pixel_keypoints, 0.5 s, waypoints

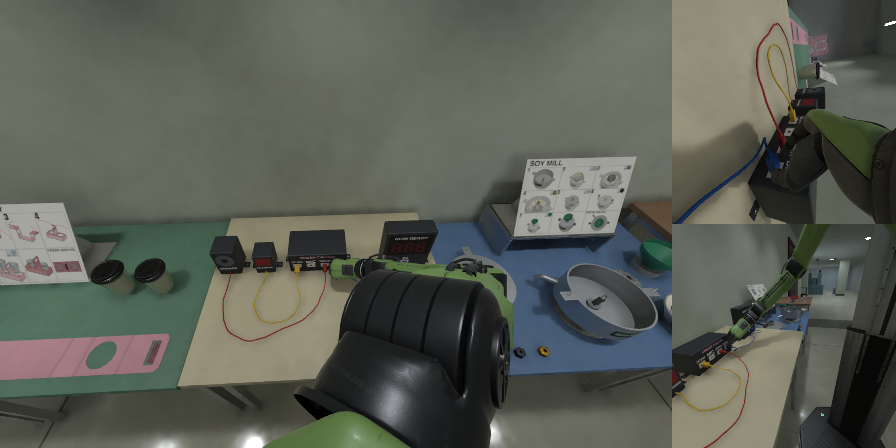R 13 154 922, -9 -3 100, -99 7 -9, 13, tips 17 28 124, 15 67 126, 7 44 63, -10 42 56. Base. Head -60 47. Camera 835, 0 -69 -73

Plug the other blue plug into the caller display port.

R532557421525568426508570405t499480500i500519499m500499510r500498508 B500500500
